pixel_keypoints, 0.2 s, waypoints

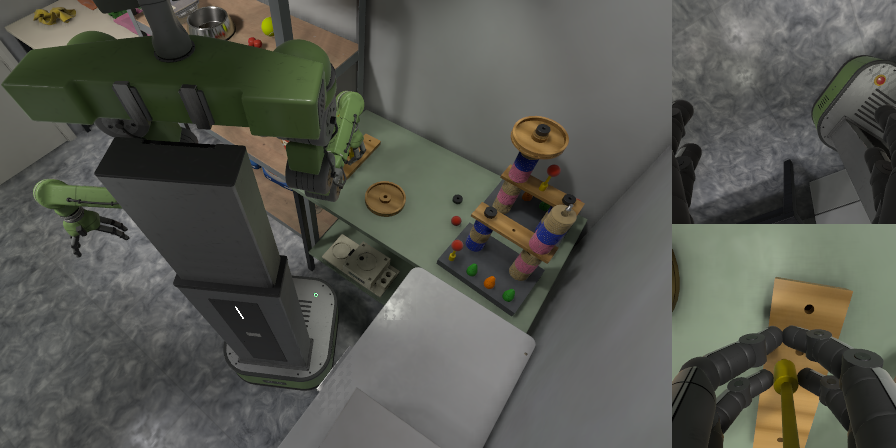R 52 -245 1496, 4 54 84, -89 -37 28, 0, tips 19 -8 147, 18 6 147, -18 18 147, -18 -16 146. L -756 55 1303, 4 54 84, 91 -36 19, 126, tips 18 74 147, 18 -74 147, -18 -74 147, -18 74 147. Base. Camera 1942, -3 -54 -84

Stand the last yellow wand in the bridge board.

R523363468524401469520398470t500502498i500495497m500494498r500505499 L245493500289512500243536500 B500500500
